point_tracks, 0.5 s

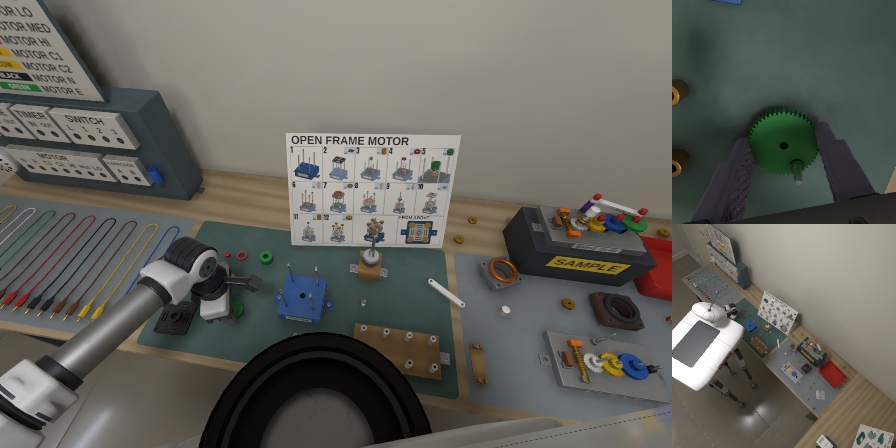R -244 197 653, 0 61 79, 23 77 -60, 47. Base. Head -9 52. Camera 663, 0 -61 -79
0: (212.3, 285.3, 0.558)
1: (230.1, 294.6, 0.673)
2: (230.2, 322.0, 0.633)
base: (0.000, 0.000, 0.000)
head: (-0.150, 0.909)

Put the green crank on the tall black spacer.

0: (231.1, 251.9, 0.479)
1: (250.1, 270.5, 0.591)
2: (246.4, 296.2, 0.557)
head: (-0.151, 0.909)
